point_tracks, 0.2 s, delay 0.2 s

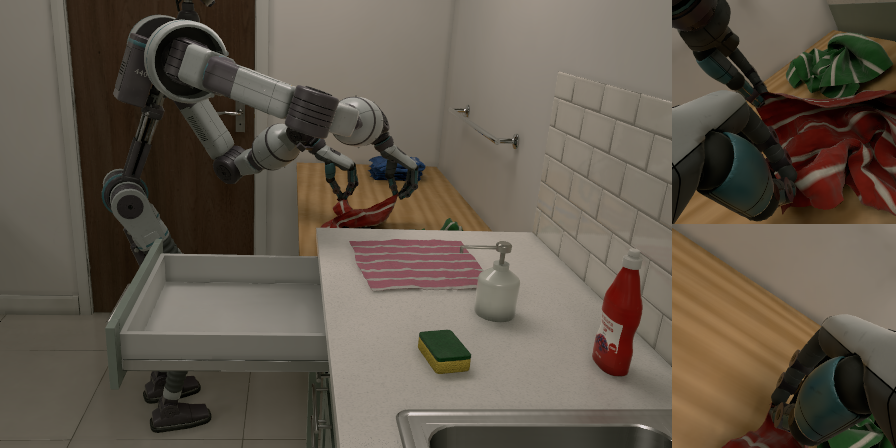R 207 -104 2102, -11 94 33, 99 9 8, 0, tips 22 52 152, 30 70 154, 6 69 153. L 20 -99 2105, 7 94 32, -100 6 6, 0, tips 22 -53 151, 30 -67 153, 6 -67 153. Base. Camera 1503, 5 -94 -33
0: (402.3, 156.7, 2.062)
1: (394.0, 191.4, 2.101)
2: (399.9, 192.0, 2.103)
3: (0.022, 0.052, 0.152)
4: (0.030, 0.070, 0.154)
5: (0.006, 0.069, 0.153)
10: (338.6, 158.2, 2.067)
11: (338.1, 193.5, 2.106)
12: (344.1, 193.2, 2.105)
13: (0.022, -0.053, 0.151)
14: (0.030, -0.067, 0.153)
15: (0.006, -0.067, 0.153)
base: (0.000, 0.000, 0.000)

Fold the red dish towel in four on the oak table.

0: (406.3, 144.8, 2.065)
1: (399.7, 180.0, 2.104)
2: (405.7, 180.3, 2.105)
3: (0.022, 0.058, 0.150)
4: (0.029, 0.064, 0.152)
10: (332.5, 143.2, 2.061)
11: (333.9, 178.9, 2.100)
12: (339.9, 178.2, 2.099)
13: (0.023, -0.058, 0.150)
14: (0.029, -0.064, 0.152)
15: (0.006, -0.065, 0.153)
